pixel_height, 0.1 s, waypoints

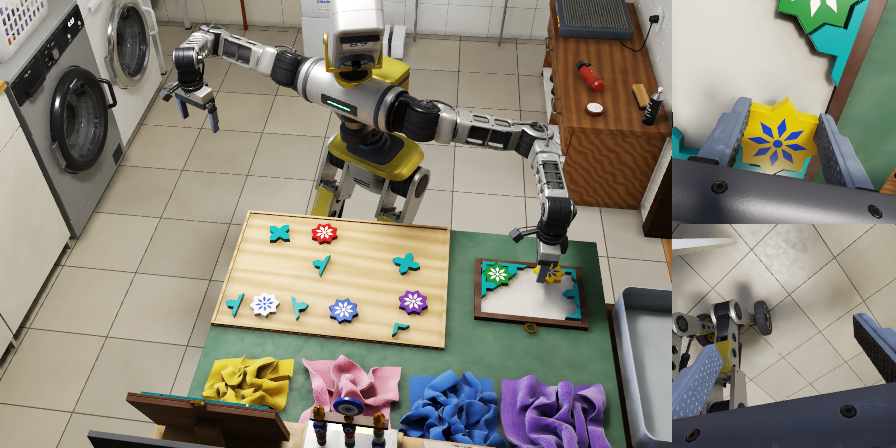R -436 1219 1594, 0 100 0, -81 0 58, 110. L 471 1344 1116, 0 100 0, 16 0 99, 54. Base. Camera 1413, -2 72 69, 100 3 0

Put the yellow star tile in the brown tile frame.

R199120194 L550271056500499499479 B500500500
